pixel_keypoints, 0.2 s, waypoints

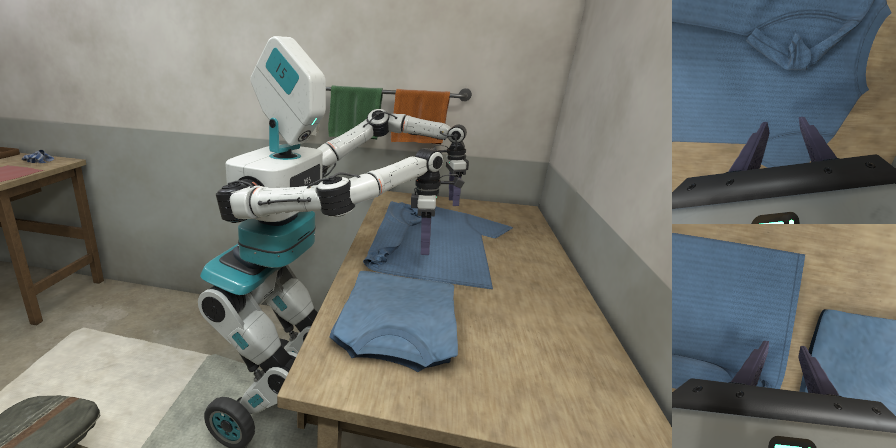R 266 65 1257, 4 93 37, -23 37 -90, 56. L 463 -94 1659, 6 92 38, 3 -38 93, 56. Base. Camera 1432, 3 -92 -38

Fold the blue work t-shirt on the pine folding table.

R589476500 L618420500 B500500500
